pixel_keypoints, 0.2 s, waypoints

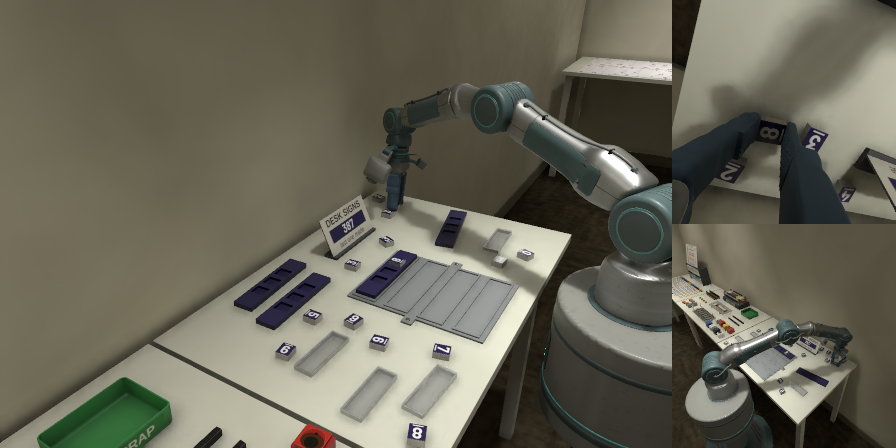R 169 -56 1611, -5 95 32, -42 27 -87, 30. Base. Camera 678, -1 -90 -44

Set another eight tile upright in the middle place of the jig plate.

R559405496558462494554467499 B500500500
